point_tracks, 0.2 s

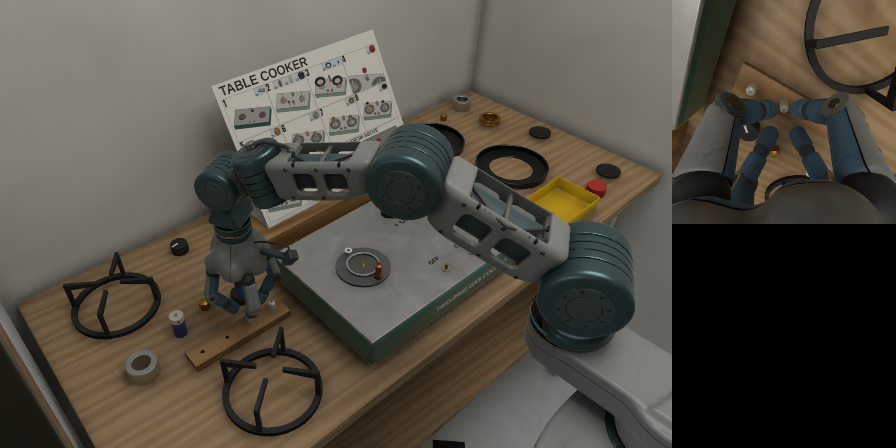R -160 137 1025, 2 77 64, -91 28 -31, 27, tips 0 -23 158, 23 0 158, 0 23 157, -23 0 158. Base. Camera 832, -2 -77 -64
0: (236.4, 250.1, 0.949)
1: (257.6, 295.8, 1.033)
2: (232.6, 304.3, 1.018)
3: (0.000, -0.023, 0.158)
4: (0.023, 0.000, 0.158)
5: (0.000, 0.023, 0.157)
6: (-0.023, 0.000, 0.158)
base: (0.000, 0.000, 0.000)

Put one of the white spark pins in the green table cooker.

0: (239.0, 261.2, 0.965)
1: (259.7, 305.3, 1.049)
2: (234.9, 313.8, 1.034)
3: (0.000, -0.023, 0.157)
